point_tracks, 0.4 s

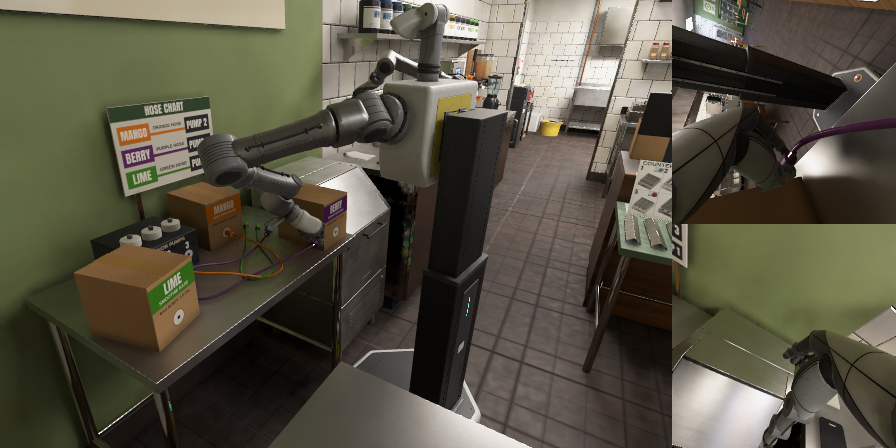R 114 -502 1791, -2 91 41, -76 -27 59, 104, tips 9 -10 133, 25 112 135, 7 113 135, -11 113 131. L -73 67 1419, 14 51 85, -92 -24 30, 6, tips 16 -35 134, 18 -66 136, 7 -48 68, -11 -47 60. Base. Camera 709, 2 -91 -41
0: (361.3, 83.3, 1.742)
1: (371.4, 113.0, 1.755)
2: (349.5, 110.0, 1.827)
3: (0.009, -0.010, 0.133)
4: (0.025, 0.112, 0.135)
5: (0.007, 0.113, 0.135)
6: (-0.011, 0.113, 0.131)
10: (307.7, 224.7, 1.317)
11: (311.3, 240.9, 1.423)
12: (317.7, 242.8, 1.415)
13: (0.016, -0.035, 0.134)
14: (0.018, -0.066, 0.136)
15: (0.007, -0.048, 0.068)
16: (-0.011, -0.047, 0.060)
base: (0.000, 0.000, 0.000)

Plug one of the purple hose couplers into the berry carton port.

0: (361.2, 83.4, 1.744)
1: (371.3, 113.1, 1.756)
2: (349.3, 110.1, 1.829)
10: (339.9, 220.0, 1.330)
11: (332.8, 236.0, 1.433)
12: (338.2, 236.7, 1.434)
13: (0.020, -0.064, 0.122)
14: (0.022, -0.037, 0.123)
